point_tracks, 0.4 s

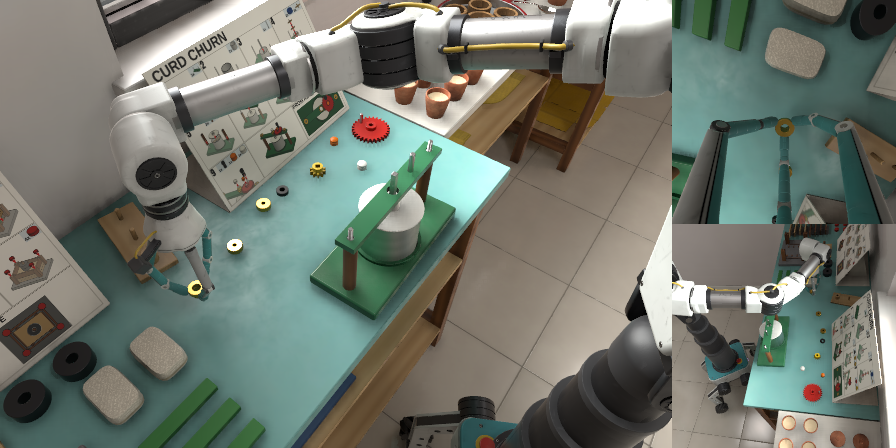R -229 106 827, -1 65 76, -65 -59 49, 23, tips 0 -17 199, 16 10 199, -16 10 199. Base. Camera 1556, 0 -65 -76
0: (179.8, 242.1, 0.736)
1: (202.8, 295.8, 0.817)
2: (189.3, 278.7, 0.838)
3: (0.000, -0.017, 0.199)
4: (0.016, 0.010, 0.199)
5: (-0.016, 0.010, 0.199)
base: (0.000, 0.000, 0.000)

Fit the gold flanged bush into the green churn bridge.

0: (243.9, 197.2, 0.726)
1: (259.3, 252.9, 0.810)
2: (248.0, 243.0, 0.823)
3: (0.000, 0.000, 0.193)
4: (-0.004, -0.003, 0.191)
5: (0.005, -0.003, 0.191)
